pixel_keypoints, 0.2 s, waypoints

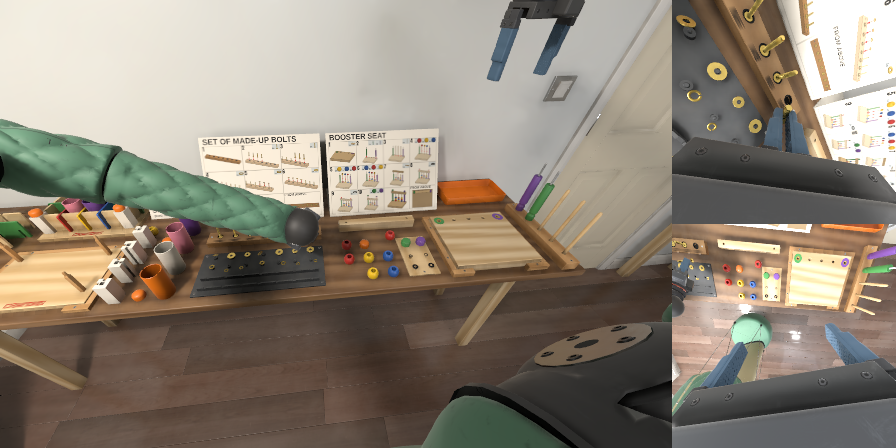R 331 -278 462, 0 75 66, 92 -27 30, 110. L -99 20 794, -8 6 100, 55 -83 9, 6. Base. Camera 622, 0 -75 -66

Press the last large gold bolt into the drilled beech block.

R719138500655274500705265500 L467500534472501529467505530 B500500500
